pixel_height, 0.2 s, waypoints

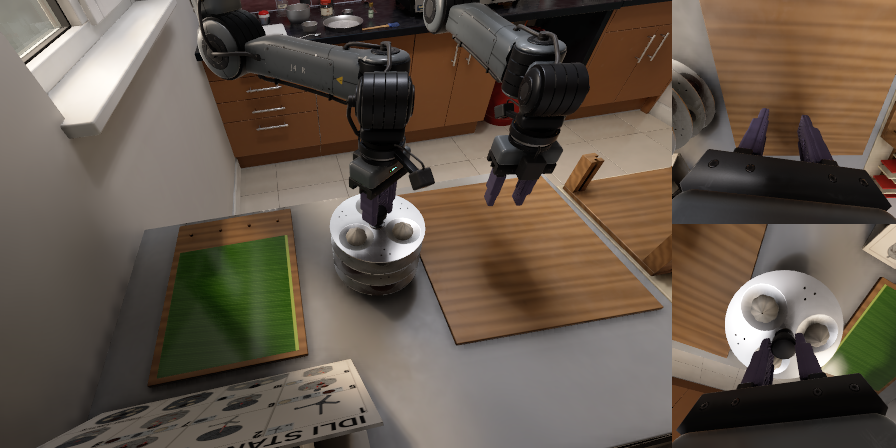R 53 417 412, 0 100 0, -71 0 -70, 32. L 300 437 456, 0 100 0, 100 0 -4, 42. Base. Camera 587, -4 74 68, 100 5 0

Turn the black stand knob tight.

R377210170500536500510 L504196151500500500500 B500500500
